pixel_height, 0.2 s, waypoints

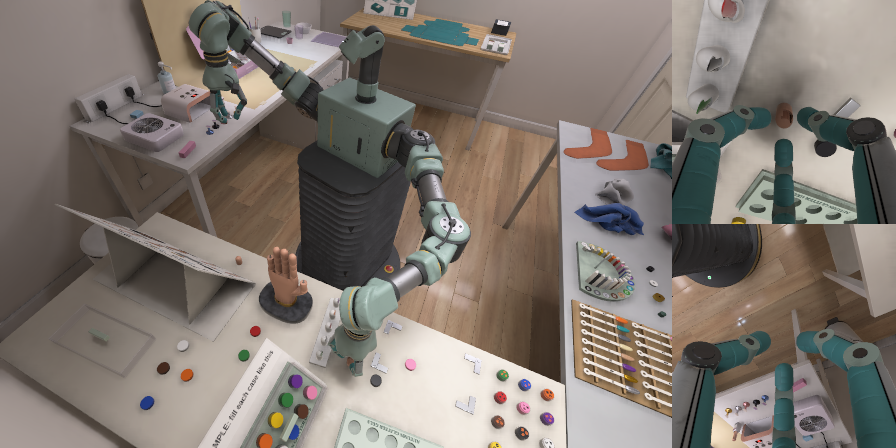R -292 522 908, 1 100 0, -99 1 -15, 28, tips 0 -22 147, 19 11 147, -19 11 146. L 82 801 310, 0 100 0, 76 0 65, 28, tips 0 22 147, 19 -11 147, -19 -11 147. Base. Camera 844, 4 73 68, 100 -6 0

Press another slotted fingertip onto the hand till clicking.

R227114322500500500501i500500500m500500500 L350358024500500500501t500500500i500500500m500500500 B500500500
